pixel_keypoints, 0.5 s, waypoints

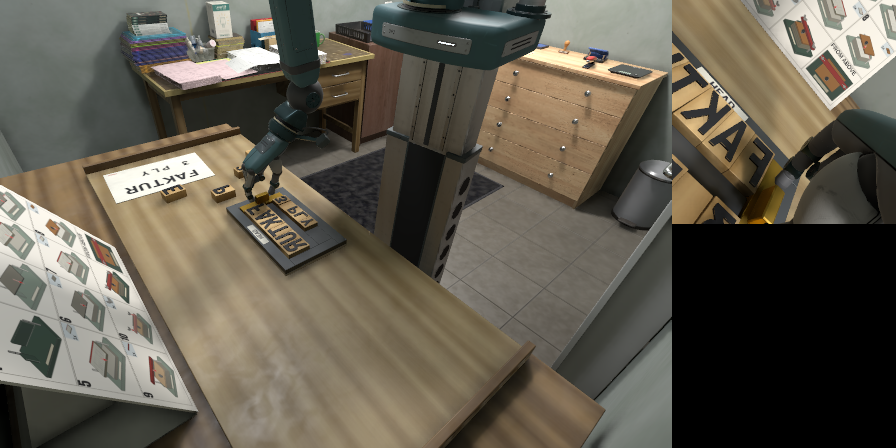R -169 -70 851, -13 73 67, -78 35 -52, 22, tips 15 22 125, 16 73 126, 7 45 63. Camera 534, 4 -79 -62

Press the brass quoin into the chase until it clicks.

R425340477432411478412418472t500495500i500506500m500499510
